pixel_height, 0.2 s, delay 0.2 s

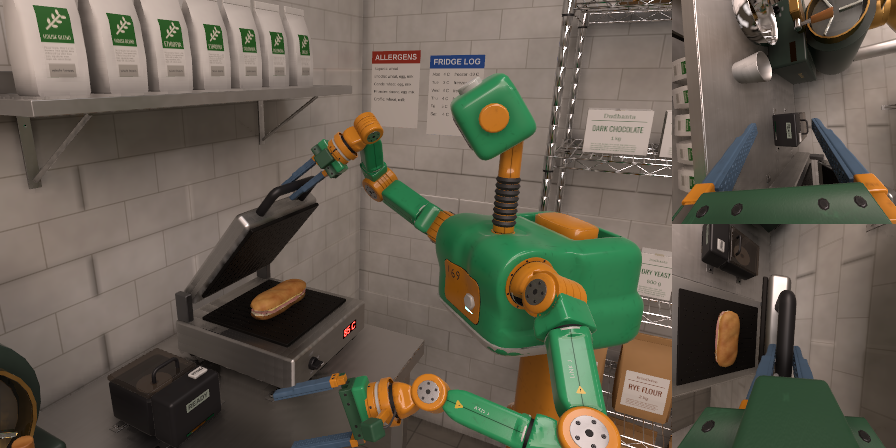R -104 259 1112, -77 63 12, -56 -75 35, 22. L -71 526 653, -93 34 17, -31 -93 17, 80. Camera 687, 0 29 96, 100 0 0

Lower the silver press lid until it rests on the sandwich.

R315227346487502471490 L289420160500500500500
